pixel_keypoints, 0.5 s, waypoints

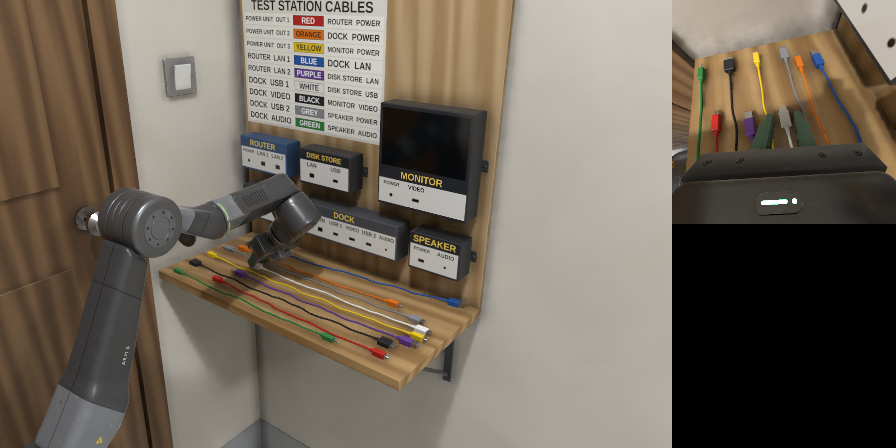R -186 86 1395, -48 46 74, 73 -25 63, 28. Base. Camera 1426, 0 -93 -37

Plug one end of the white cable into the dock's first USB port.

R441523505417557511424553499
